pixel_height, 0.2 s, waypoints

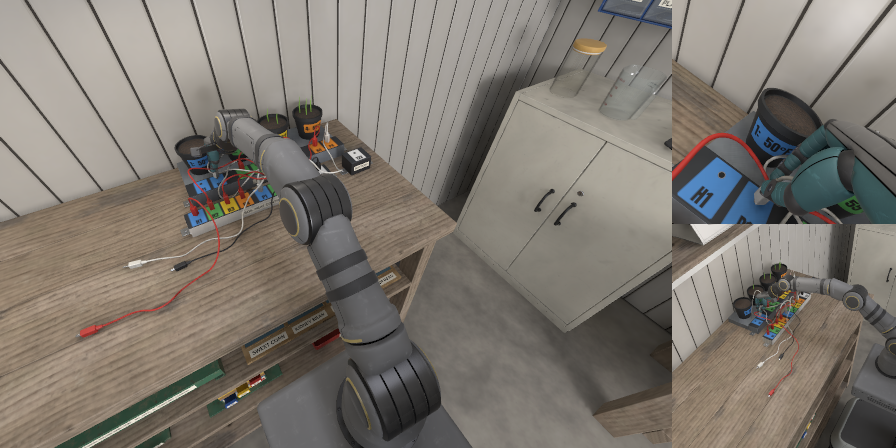R -324 491 637, -27 96 -3, -51 -12 85, 0, tips 16 32 104, 14 46 106, 5 37 54. Base. Head -30 49. Camera 570, 0 75 66, 100 0 0

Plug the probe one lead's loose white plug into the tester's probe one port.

R215171062499500499500t497506498i501492497m500500500 B500500500
